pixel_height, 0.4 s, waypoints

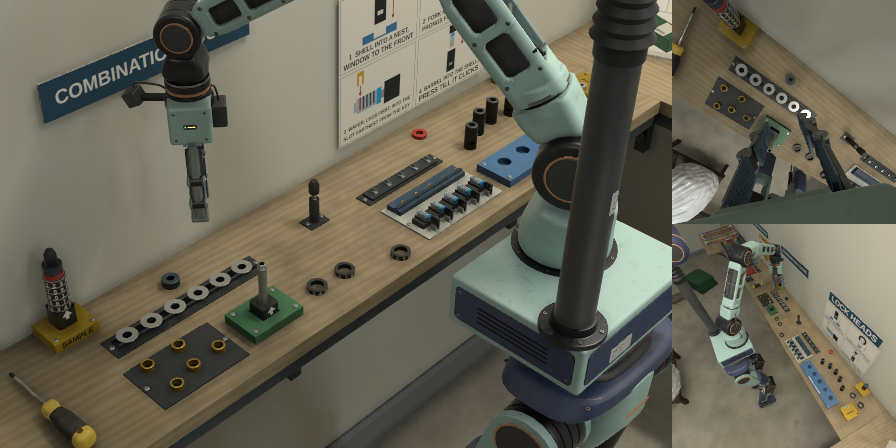R -204 958 1338, 1 100 0, -10 0 100, 49. Base. Camera 1154, 0 60 80, 100 0 0

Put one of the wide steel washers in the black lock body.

R189242110500443500500 B500500500
